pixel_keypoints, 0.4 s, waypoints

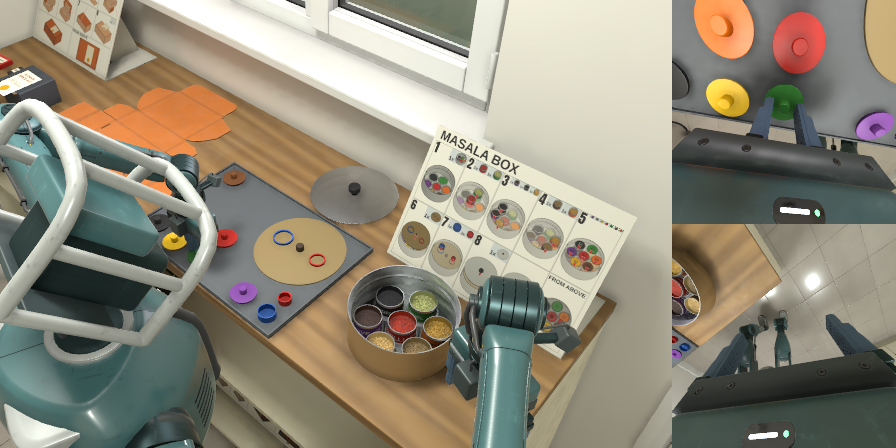R 184 239 831, 0 73 69, 43 62 -65, 110. L -296 55 1400, 0 73 68, 74 46 -50, 29. Base. Camera 1035, 0 -73 -69

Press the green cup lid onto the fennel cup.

R657696500 L354477502369545503357531501 B500500500
